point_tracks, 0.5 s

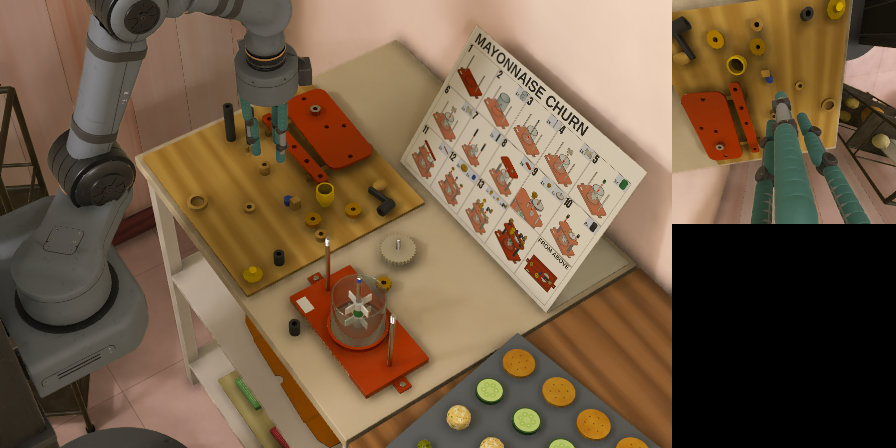R -111 -134 1780, -1 64 77, -35 72 -60, 36. Base. Camera 2265, 0 -64 -77
0: (267.2, 93.8, 1.688)
1: (276.5, 134.4, 1.797)
2: (263.8, 156.2, 1.763)
base: (0.000, 0.000, 0.000)

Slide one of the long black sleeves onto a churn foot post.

0: (236.6, 60.1, 1.769)
1: (248.4, 100.7, 1.878)
2: (233.4, 120.3, 1.846)
